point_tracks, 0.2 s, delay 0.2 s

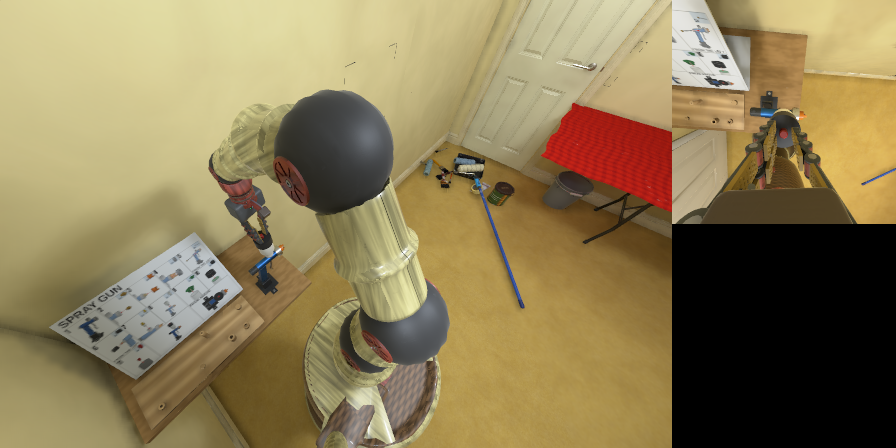R -246 29 779, 0 59 81, 58 -66 48, 25. Base. Camera 951, 0 -60 -80
0: (248.1, 208.3, 0.682)
1: (253.9, 236.7, 0.768)
2: (264.0, 227.3, 0.790)
base: (0.000, 0.000, 0.000)

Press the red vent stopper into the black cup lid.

0: (247.8, 203.6, 0.653)
1: (249.7, 237.6, 0.731)
2: (268.3, 220.4, 0.769)
